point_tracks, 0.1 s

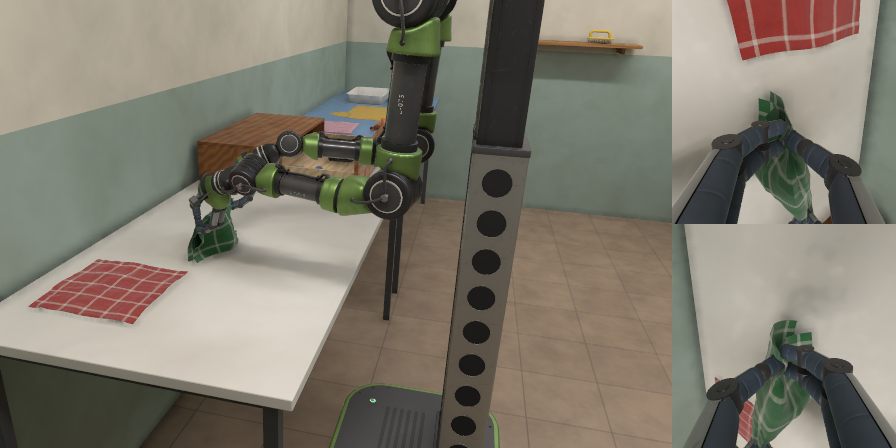R -294 -62 1619, -47 84 27, 87 40 28, 0, tips 0 -9 145, 12 4 146, -12 4 147. L -341 4 1439, -41 72 56, -73 -63 28, 0, tips 0 8 145, 12 -6 146, -12 -4 146. Base. Camera 642, 3 -93 -37
0: (250.2, 165.0, 1.587)
1: (228.9, 199.9, 1.616)
2: (235.3, 202.8, 1.622)
3: (0.000, -0.009, 0.145)
4: (0.012, 0.004, 0.146)
5: (-0.012, 0.004, 0.147)
10: (214.5, 189.2, 1.372)
11: (198.1, 222.3, 1.442)
12: (203.3, 227.3, 1.437)
13: (0.000, 0.008, 0.145)
14: (0.012, -0.006, 0.146)
15: (-0.012, -0.004, 0.146)
base: (0.000, 0.000, 0.000)

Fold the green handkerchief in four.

0: (242.5, 167.4, 1.593)
1: (223.3, 203.1, 1.624)
2: (229.8, 205.6, 1.629)
3: (0.000, 0.001, 0.141)
4: (0.012, -0.003, 0.143)
5: (-0.012, -0.005, 0.143)
10: (206.8, 191.4, 1.381)
11: (192.3, 225.7, 1.450)
12: (197.5, 230.4, 1.444)
13: (0.000, -0.002, 0.140)
14: (0.012, 0.001, 0.142)
15: (-0.012, 0.004, 0.142)
